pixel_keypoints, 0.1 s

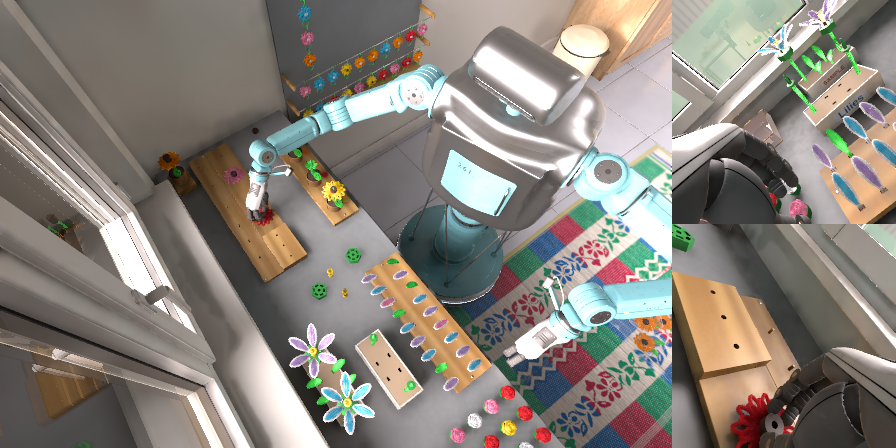R -249 -37 1401, 3 47 88, -44 80 -41, 16, tips 16 32 123, 24 63 126, 6 63 124. L 440 303 1006, 3 47 88, 79 -55 26, 28, tips 15 -25 124, 24 -68 126, 6 -68 125. Base. Camera 1248, -3 -47 -88

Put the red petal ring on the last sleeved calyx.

R417450490426474489423483492t500501500i499498499m500500500 L699668500685677499674693501t500501500i500500500m500500500 B500500500
